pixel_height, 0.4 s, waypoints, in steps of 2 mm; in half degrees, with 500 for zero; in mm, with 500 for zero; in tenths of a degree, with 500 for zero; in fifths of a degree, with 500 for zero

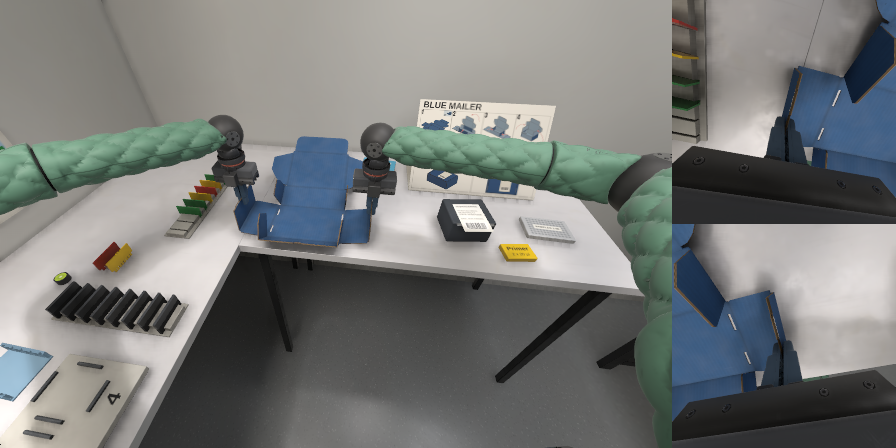R 102 514 613, 0 100 1, 99 0 -12, 2. L -277 515 659, 0 100 0, 99 0 -12, 2. Base. Head -7 42. Camera 1390, 0 68 73, 100 0 0

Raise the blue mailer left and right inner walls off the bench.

R362196459500500501498 L247188459500500499499 B500500500 E500500
